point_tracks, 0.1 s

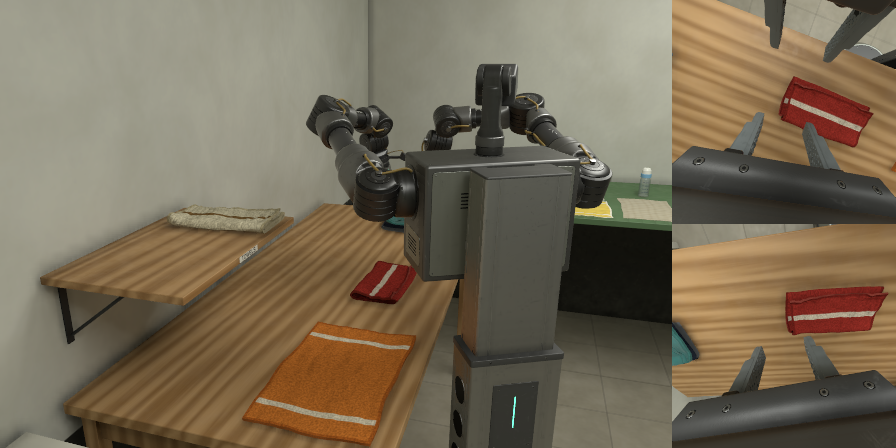R 278 -70 1900, -21 89 40, -22 36 -91, 55. L 176 -76 1923, 26 92 30, -21 36 -91, 55. Base. Camera 765, -2 -95 -31
0: (429.5, 167.8, 1.852)
1: (420.4, 198.1, 1.934)
2: (418.4, 205.5, 1.866)
10: (379.5, 166.0, 1.887)
11: (386.5, 203.9, 1.889)
12: (389.4, 196.6, 1.957)
base: (0.000, 0.000, 0.000)

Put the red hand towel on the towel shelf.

0: (427.8, 180.1, 1.864)
1: (419.1, 210.7, 1.942)
2: (416.1, 217.3, 1.873)
10: (378.1, 177.7, 1.905)
11: (384.3, 215.3, 1.900)
12: (388.2, 208.8, 1.969)
